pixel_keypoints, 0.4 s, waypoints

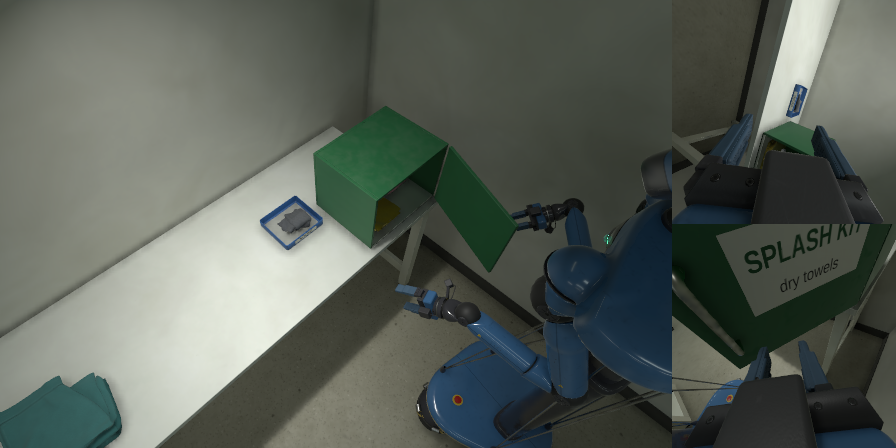R 691 -3 1609, -89 25 38, 2 -80 59, 41. L 232 250 1379, -76 -11 65, -38 -72 -57, 85. Base. Camera 2270, 0 -59 -80

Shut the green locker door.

R704486500674507500670488500 L598621501562593501571622501 B498499504
